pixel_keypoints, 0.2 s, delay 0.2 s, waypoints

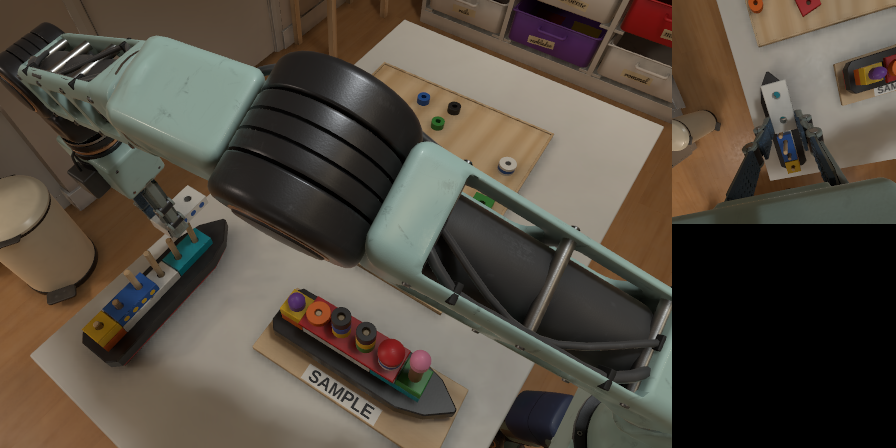R -251 -11 709, 9 48 87, 82 46 -34, 37. Base. Camera 767, -2 -55 -83

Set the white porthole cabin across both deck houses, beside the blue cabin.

R261442495295499493314522497 B500500500
